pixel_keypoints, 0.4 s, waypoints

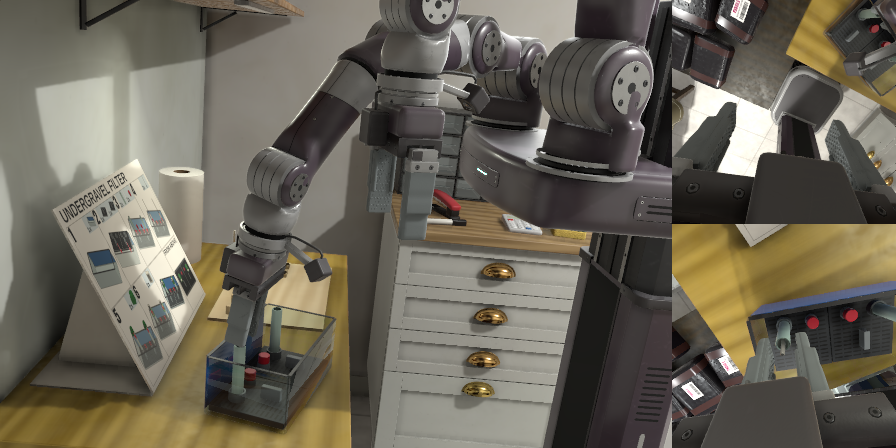R -129 146 904, -25 91 32, 30 -24 92, 25. L 66 -11 735, -9 96 28, -27 -29 92, 94. Base. Camera 519, 9 -96 -28

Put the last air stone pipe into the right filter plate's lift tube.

R425494519399620517414602520 L570323500 B500500500
